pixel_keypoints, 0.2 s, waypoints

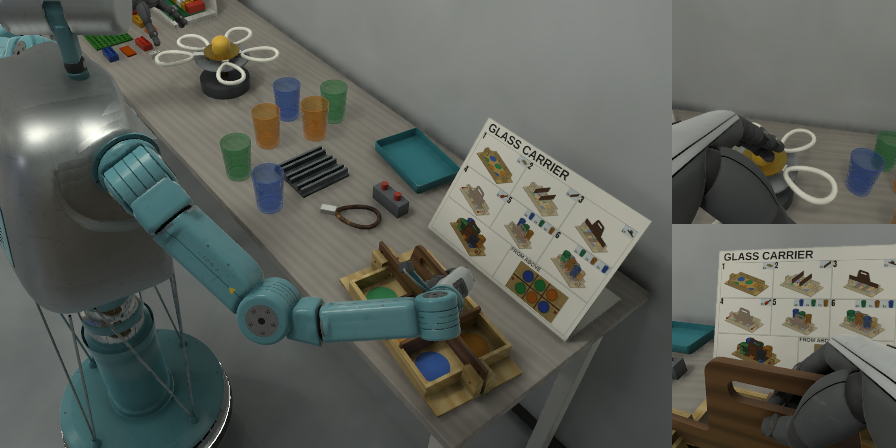R 189 112 1246, -31 9 95, 89 -34 32, 3, tips 15 37 124, 21 55 125, 5 56 124. L -429 -497 1669, 61 72 33, -39 64 -66, 96, tips 15 12 123, 21 -106 124, 4 -106 125. Base. Camera 1086, 1 -72 -70

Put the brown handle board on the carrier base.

R627587500592590501600585500t500511497i499492497m500497499 L301154500 B500500500
